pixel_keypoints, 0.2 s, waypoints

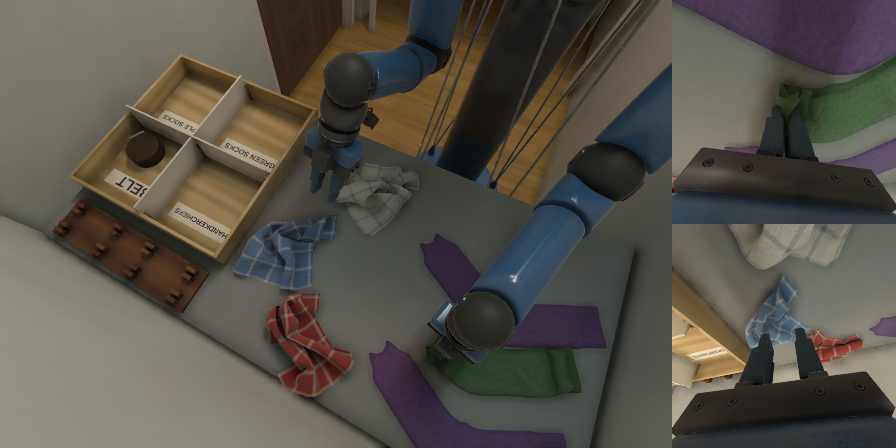R -22 -67 660, -19 66 73, 82 51 -25, 30. L 218 222 653, 9 41 91, 71 61 -35, 9. Base. Camera 731, -4 -37 -93

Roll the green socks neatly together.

R499372500 L639671473620679488610666481 B500500500
